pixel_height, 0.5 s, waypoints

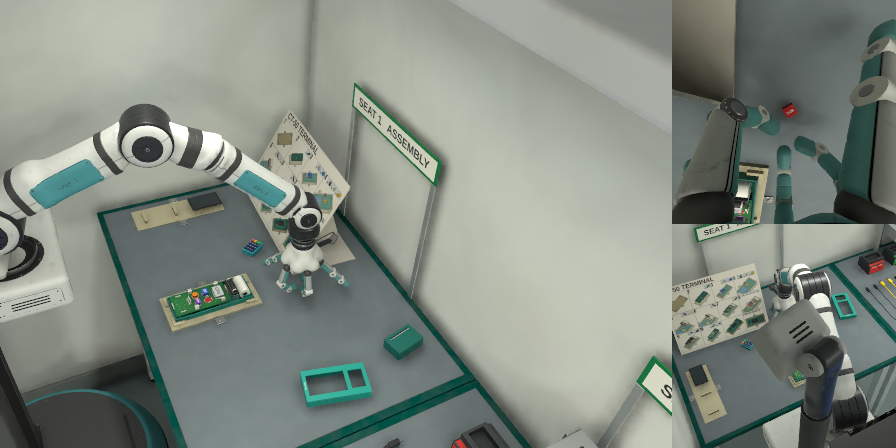R -9 1147 1119, -1 100 0, -28 0 -96, 25, tips 0 -20 133, 113 -37 129, 12 17 133, -12 16 132, -113 -36 130. Base. Camera 1182, 5 64 77, 100 -7 0

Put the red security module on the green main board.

R306287024500506499501t500501500i500500500m500499500r500500500l501500500 B500500500
